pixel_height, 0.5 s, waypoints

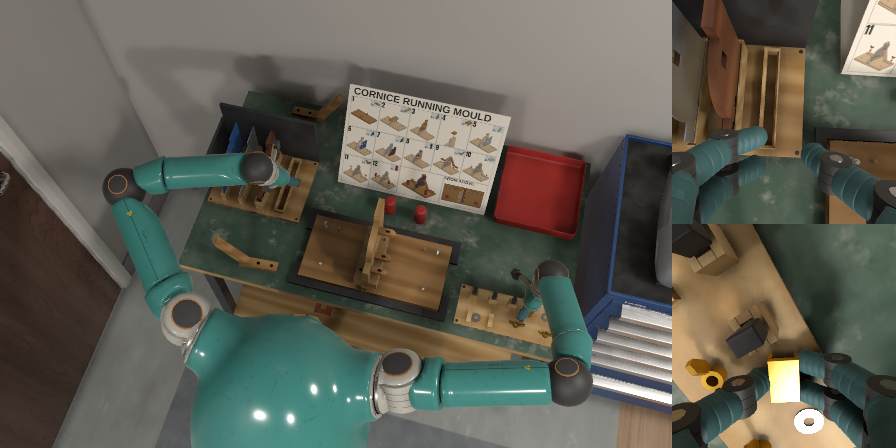R 436 1694 575, -1 100 0, 67 0 74, 15, tips 0 -16 145, 12 16 146, -12 16 146. L -192 1520 868, 12 92 39, 96 -1 -27, 23, tips 0 21 145, 12 -20 146, -12 -20 147. Base. Camera 1718, -3 90 44, 100 3 0

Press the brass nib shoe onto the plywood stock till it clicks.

R530304052500500500485t500523489i500482492m500482492 L239160165509499497501t500500500i500500500m500500500 B500500500
